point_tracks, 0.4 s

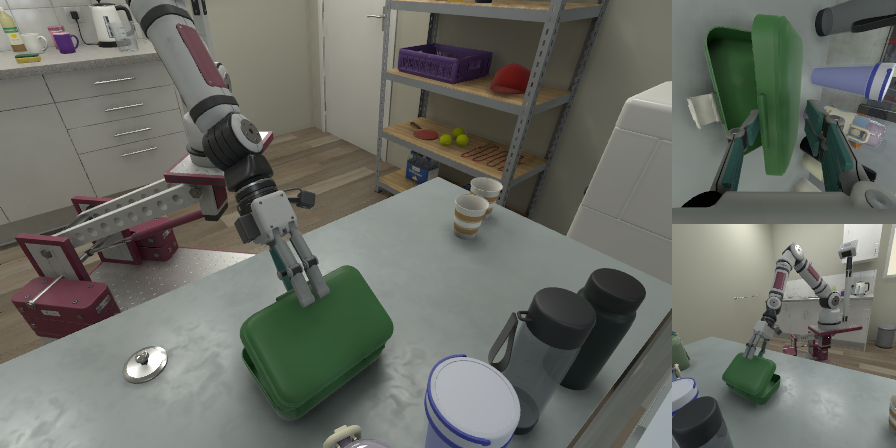R -50 100 539, 43 90 -4, 44 -24 -86, 55. Camera 1264, -1 -82 -57
0: (267.6, 217.5, 0.544)
1: (293.2, 292.1, 0.572)
2: (311.4, 287.8, 0.507)

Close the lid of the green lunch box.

0: (261.5, 232.1, 0.596)
1: (287.9, 301.2, 0.618)
2: (303.7, 293.0, 0.547)
